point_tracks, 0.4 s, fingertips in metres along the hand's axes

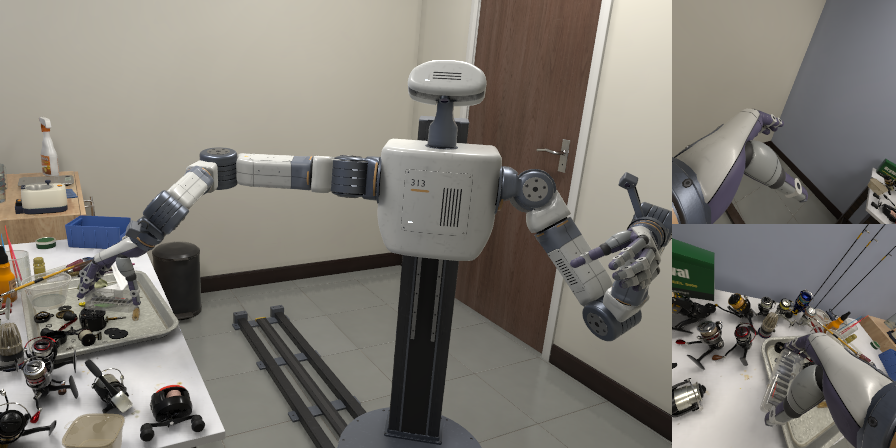R -481 155 1196, -11 98 13, -98 -13 12, 96, tips 9 -10 122, 22 108 123, 3 105 122, -14 105 120, -30 108 100. L 439 69 948, -90 42 -11, -12 0 99, 96, tips 15 12 123, 21 -106 124, 4 -106 125, -13 -107 122, -28 -104 102. Base. Camera 671, 4 -96 -29
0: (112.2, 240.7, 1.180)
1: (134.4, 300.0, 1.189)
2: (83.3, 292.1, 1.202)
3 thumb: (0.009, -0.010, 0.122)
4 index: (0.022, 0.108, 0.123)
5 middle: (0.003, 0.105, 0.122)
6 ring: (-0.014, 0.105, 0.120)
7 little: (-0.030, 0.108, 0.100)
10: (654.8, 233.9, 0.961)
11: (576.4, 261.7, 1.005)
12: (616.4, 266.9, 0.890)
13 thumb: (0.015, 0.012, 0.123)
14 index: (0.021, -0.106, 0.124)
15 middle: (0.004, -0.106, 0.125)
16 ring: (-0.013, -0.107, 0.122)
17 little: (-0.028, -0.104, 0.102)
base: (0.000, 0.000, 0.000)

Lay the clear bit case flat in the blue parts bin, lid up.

0: (91.5, 238.2, 1.189)
1: (118.8, 293.0, 1.219)
2: (64.4, 294.5, 1.187)
3 thumb: (0.006, -0.003, 0.123)
5 middle: (0.004, 0.100, 0.123)
6 ring: (-0.013, 0.097, 0.122)
7 little: (-0.030, 0.109, 0.099)
10: (654.9, 234.0, 0.961)
11: (576.4, 261.8, 1.005)
12: (616.5, 267.0, 0.890)
